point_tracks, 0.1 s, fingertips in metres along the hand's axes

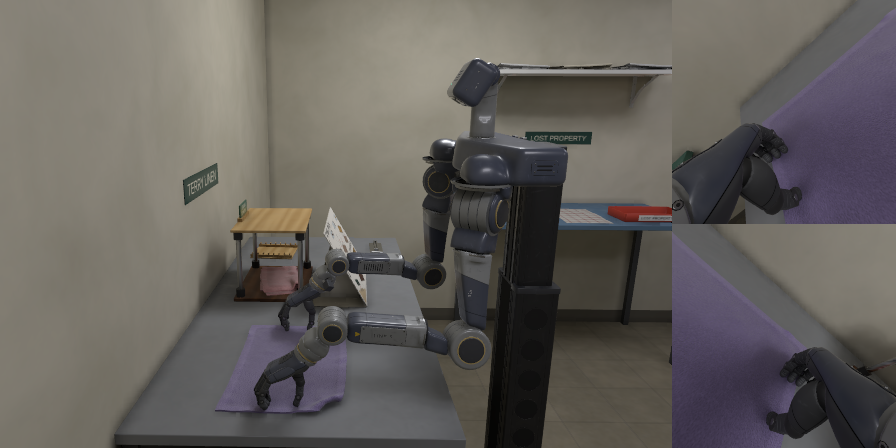R -118 318 1570, -4 97 24, -100 -3 -5, 53, tips 15 13 124, 21 81 125, 4 80 125, -13 81 122, -28 83 109. L -127 413 1188, -4 97 25, 99 6 -8, 52, tips 15 -13 124, 21 -81 125, 4 -80 125, -13 -81 122, -28 -82 109. Base. Camera 1508, 0 -97 -24
0: (297.9, 289.0, 1.542)
1: (308.8, 325.5, 1.572)
2: (285.4, 325.2, 1.569)
3 thumb: (0.015, 0.013, 0.124)
4 index: (0.021, 0.081, 0.125)
5 middle: (0.004, 0.080, 0.125)
6 ring: (-0.013, 0.081, 0.122)
7 little: (-0.028, 0.083, 0.109)
10: (281.4, 352.8, 1.159)
11: (296.1, 400.3, 1.185)
12: (265.8, 397.6, 1.191)
13 thumb: (0.015, -0.013, 0.124)
14 index: (0.021, -0.081, 0.125)
15 middle: (0.004, -0.080, 0.125)
16 ring: (-0.013, -0.081, 0.122)
17 little: (-0.028, -0.082, 0.109)
base: (0.000, 0.000, 0.000)

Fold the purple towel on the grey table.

0: (298.1, 289.8, 1.542)
1: (309.0, 326.3, 1.573)
2: (285.7, 325.9, 1.569)
5 middle: (0.004, 0.081, 0.125)
10: (281.6, 354.0, 1.159)
11: (296.3, 401.5, 1.186)
12: (266.0, 398.8, 1.192)
13 thumb: (0.015, -0.014, 0.124)
